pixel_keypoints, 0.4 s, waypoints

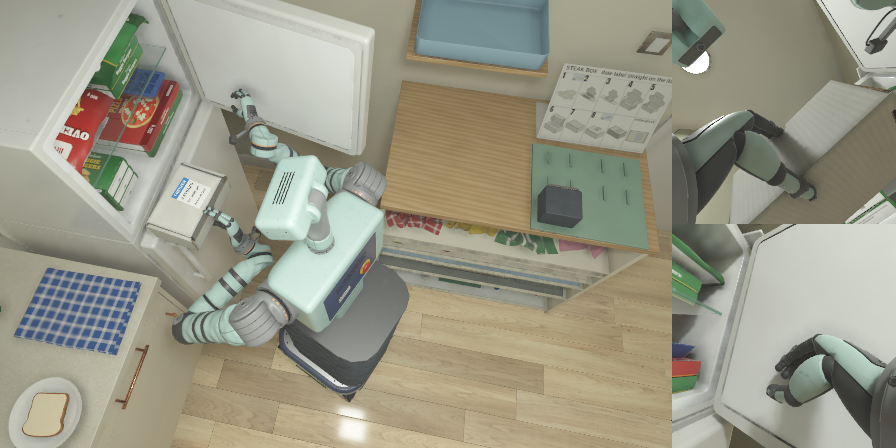R -322 -385 1363, -66 -34 67, 17 -93 -31, 19, tips 12 23 104, 18 56 105, 4 54 105. L -362 -25 1240, -89 -46 -4, -24 37 90, 66, tips 13 6 105, 16 -72 108, 3 -74 107. Base. Camera 2250, -1 -44 -90

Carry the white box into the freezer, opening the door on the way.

R420317508399320509401297507t500500500i500500499m500502500 L411513501374491495374477506t502466501i499513500m501510499 B500500500
